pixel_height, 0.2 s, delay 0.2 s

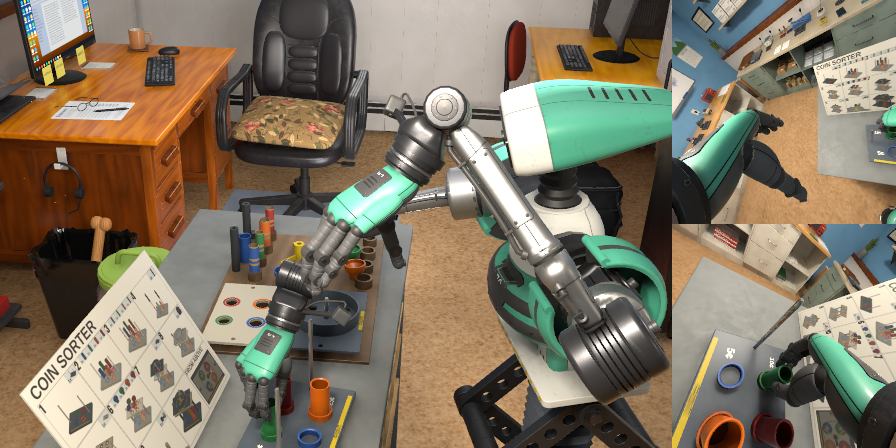R -103 898 1088, 0 100 0, -56 0 -83, 20, tips 15 29 124, 24 64 126, 6 64 125, -10 42 56, -22 42 51. L 27 497 862, 0 100 1, 93 0 37, 96, tips 15 12 123, 21 -106 124, 4 -106 125, -13 -107 122, -28 -104 102. Base. Camera 977, 0 45 89, 100 -1 0

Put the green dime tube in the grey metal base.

R270408074500500500485t500514496i499494498m500494498r500501500l500500500 L354267480 B500500500
